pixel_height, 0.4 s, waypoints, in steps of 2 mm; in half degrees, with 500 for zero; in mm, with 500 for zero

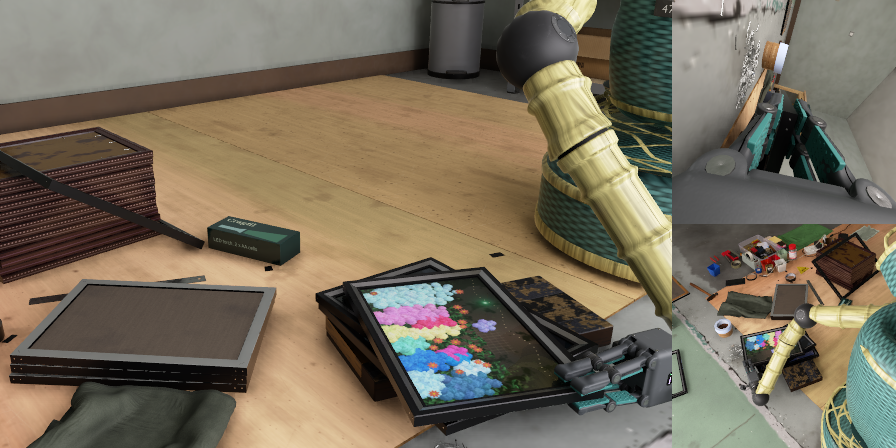R 295 500 702, -93 0 -37, 0 -100 0, 15. Camera 593, 0 38 93, 100 0 0

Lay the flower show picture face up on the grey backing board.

R575360065503500502485
